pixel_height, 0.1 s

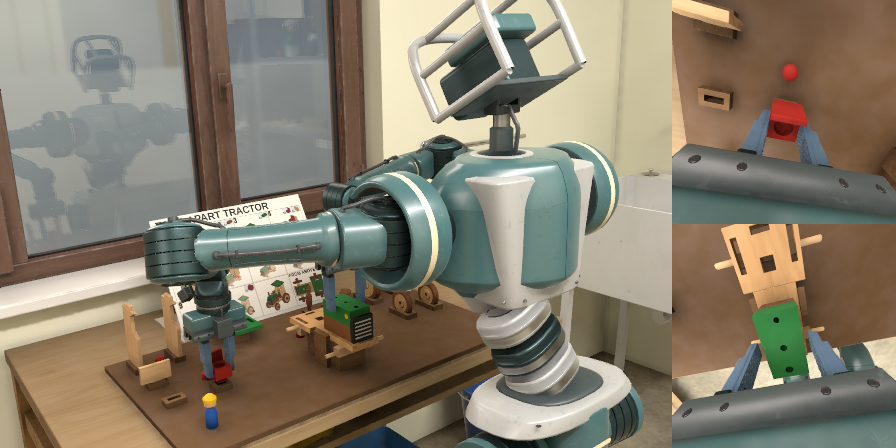R -1 488 1272, -1 100 0, 81 0 59, 62. L -251 585 1194, 0 100 1, 81 0 59, 35. Base. Camera 640, -1 25 97, 100 4 0

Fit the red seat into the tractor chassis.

R347284184500500500500 L229350081500500500489 B500500500
